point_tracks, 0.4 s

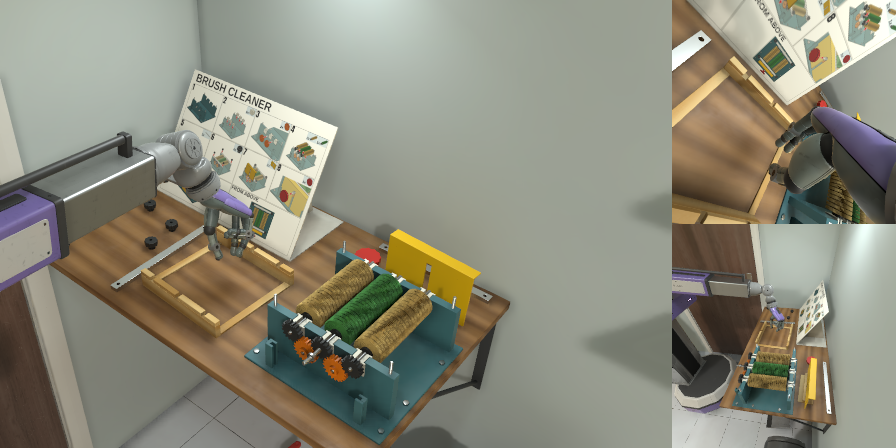R -210 53 1369, -2 98 18, 74 -11 67, 25, tips 15 28 122, 24 67 123, 6 68 123, -8 31 78, -18 32 70. Base. Camera 955, 5 -81 -59
0: (226.2, 189.0, 1.348)
1: (217.1, 251.9, 1.355)
2: (236.5, 248.7, 1.384)
3: (0.015, 0.028, 0.122)
4: (0.024, 0.067, 0.123)
5: (0.006, 0.068, 0.123)
6: (-0.008, 0.031, 0.078)
7: (-0.018, 0.032, 0.070)
base: (0.000, 0.000, 0.000)

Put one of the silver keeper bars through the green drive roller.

0: (201.0, 185.3, 1.358)
1: (187.1, 242.3, 1.395)
2: (209.9, 243.1, 1.404)
4: (0.024, 0.068, 0.123)
5: (0.006, 0.068, 0.122)
6: (-0.009, 0.032, 0.077)
7: (-0.018, 0.033, 0.071)
